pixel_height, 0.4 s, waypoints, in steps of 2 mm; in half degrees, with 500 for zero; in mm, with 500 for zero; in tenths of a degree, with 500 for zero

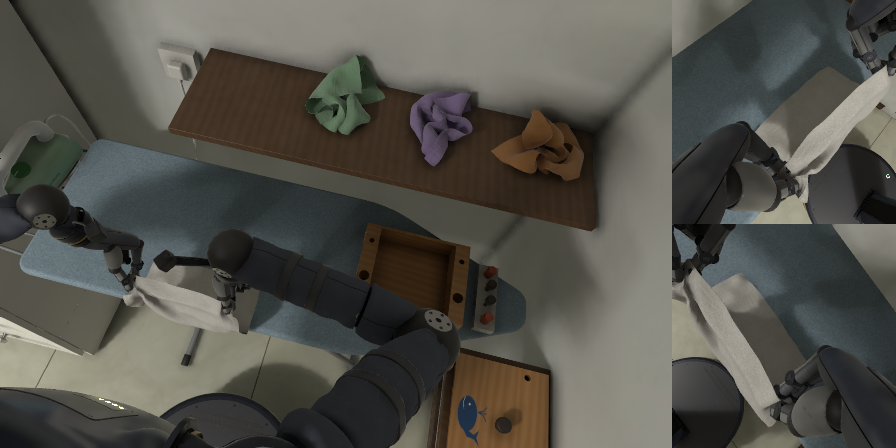R -151 846 266, -4 86 -52, -14 51 85, 0, tips 16 42 124, 26 49 125, 7 49 126, -10 43 56, -22 42 51. L -346 858 311, 5 80 -60, -56 -47 -68, 0, tips 17 -42 125, 18 -53 126, 6 -44 123, -10 -43 56, -22 -41 51. Base. Camera 1833, 6 88 47, 100 -7 0

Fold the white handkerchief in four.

R231298489496500500501t501524489i494488495m498487492r499500500l501499501 L134277484496502502501t500475489i502517494m499507496r500500500l500500500 B500500500
